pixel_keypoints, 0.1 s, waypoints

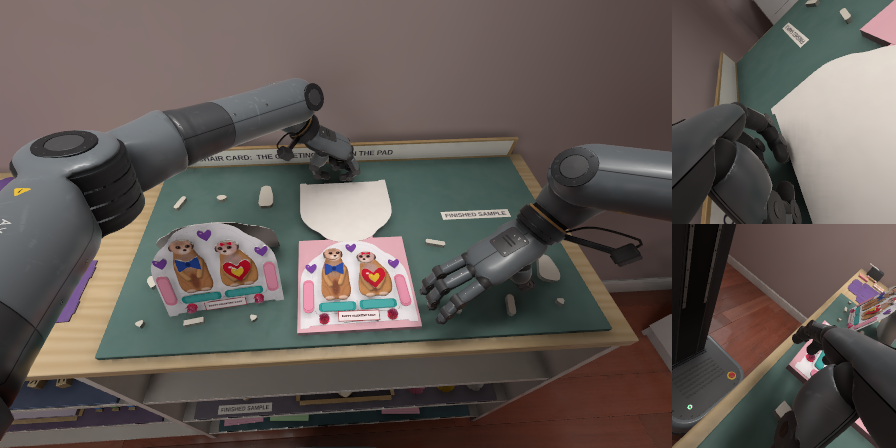R 233 124 526, 1 73 68, -96 20 -20, 96, tips 17 -36 107, 32 129 107, 6 131 108, -20 130 104. L -3 -107 761, -2 57 82, -99 10 -9, 9, tips 17 -28 108, 26 -64 109, 6 -44 74, -13 -40 67. Base. Camera 556, 0 -63 -77

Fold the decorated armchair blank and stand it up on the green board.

R642542485652603488588632487t500499499i500500500m500500500r500500500 L499369500493431500502429499t500500500i499501501m500500499r500500500 B500500500
